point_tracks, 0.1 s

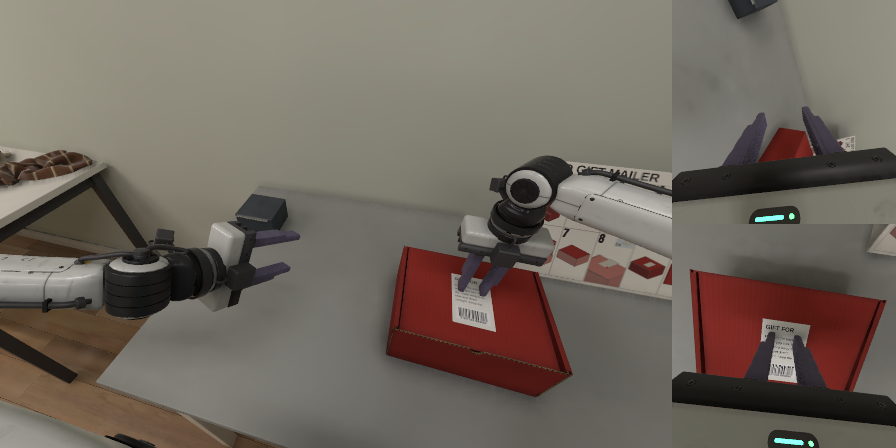R 280 127 552, 1 71 70, 96 18 -20, 30. L -98 56 537, 51 -6 86, 32 -91 -25, 60. Base. Head 18 42. Camera 593, 0 -74 -67
0: (495.8, 247.0, 0.468)
1: (459.1, 282.3, 0.557)
2: (485.1, 288.0, 0.547)
10: (236.3, 262.1, 0.434)
11: (291.5, 232.7, 0.527)
12: (280.6, 268.5, 0.547)
base: (0.000, 0.000, 0.000)
head: (0.314, 0.732)

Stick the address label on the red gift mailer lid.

0: (496.8, 246.2, 0.464)
1: (459.6, 282.0, 0.553)
2: (485.8, 287.7, 0.543)
10: (236.4, 262.0, 0.435)
11: (291.6, 232.7, 0.527)
12: (280.7, 268.5, 0.548)
